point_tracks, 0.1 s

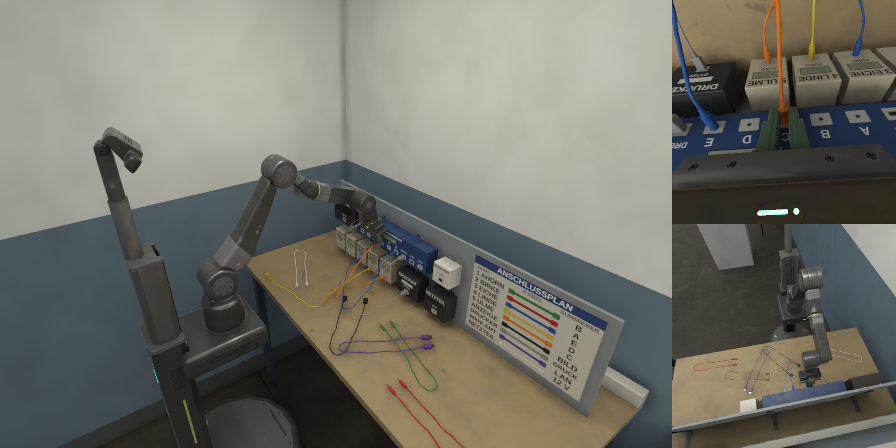R 182 78 1685, 33 73 60, -55 -37 75, 10. Base. Camera 1053, -3 -89 -45
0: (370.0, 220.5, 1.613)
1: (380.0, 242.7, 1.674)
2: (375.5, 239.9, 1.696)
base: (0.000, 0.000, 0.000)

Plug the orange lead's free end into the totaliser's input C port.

0: (369.7, 220.6, 1.613)
1: (380.7, 243.5, 1.668)
2: (374.1, 239.3, 1.701)
